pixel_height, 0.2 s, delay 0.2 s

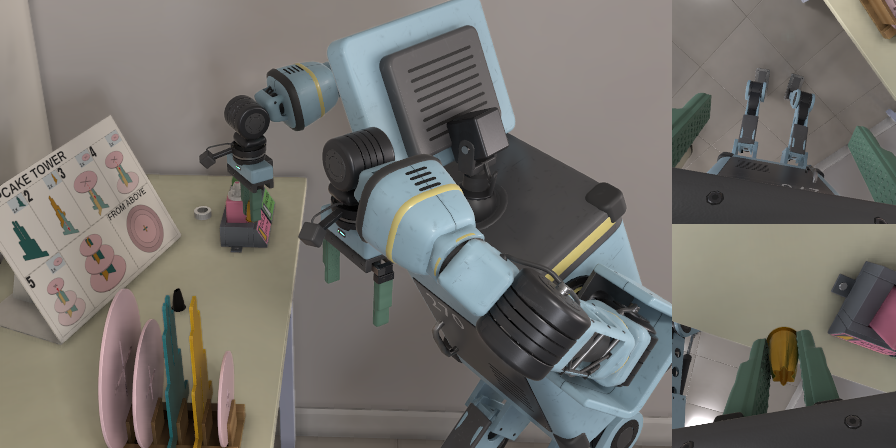R -166 965 1672, 1 100 -1, -53 1 85, 22. L 31 751 1076, 0 100 0, -54 0 84, 110. Base. Camera 1096, 0 51 86, 100 0 0

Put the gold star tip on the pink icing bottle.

R239176165501500500498 L355293345 B500500500
